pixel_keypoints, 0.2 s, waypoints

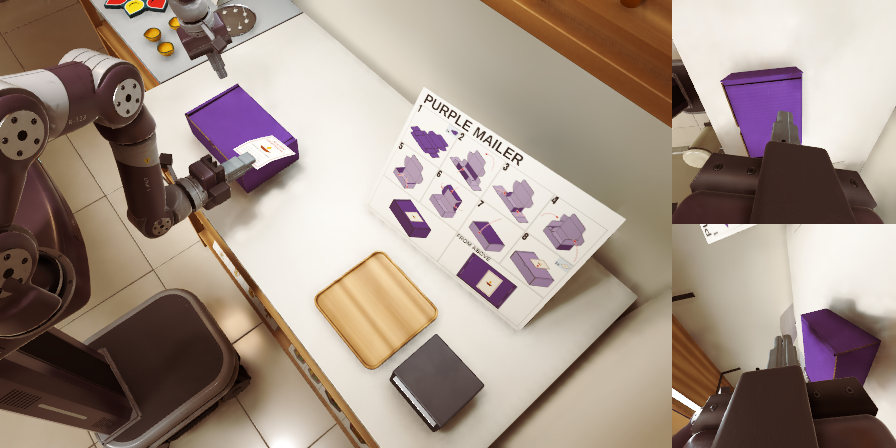R -183 -130 960, 68 -52 51, -13 61 78, 0. L -260 -346 1051, 12 44 89, 89 -44 10, 0. Base. Camera 917, -1 -49 -87

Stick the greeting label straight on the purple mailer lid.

R352420532400378528400384522 L367203500391265500383271500 B500500500
